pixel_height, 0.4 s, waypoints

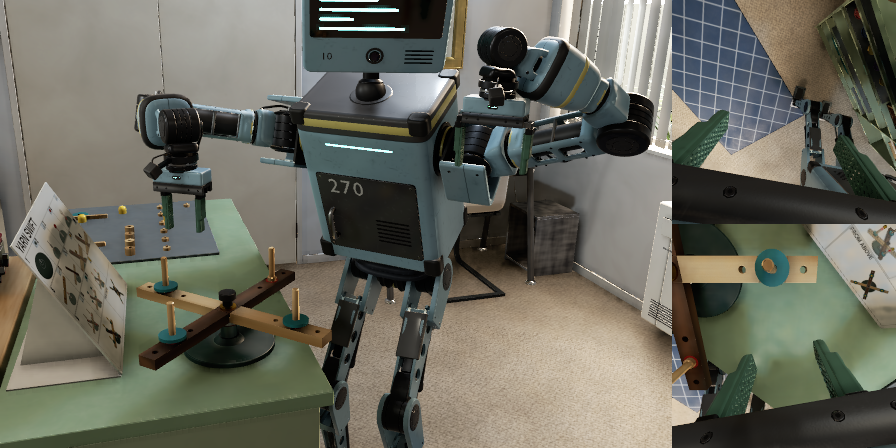R -313 443 1325, -1 100 -1, -97 0 26, 60. L 290 275 1202, -1 100 0, -89 -1 46, 110. Base. Camera 643, 0 31 95, 100 -1 0

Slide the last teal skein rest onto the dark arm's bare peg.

R184224200 L490162368500500500500 B437435558
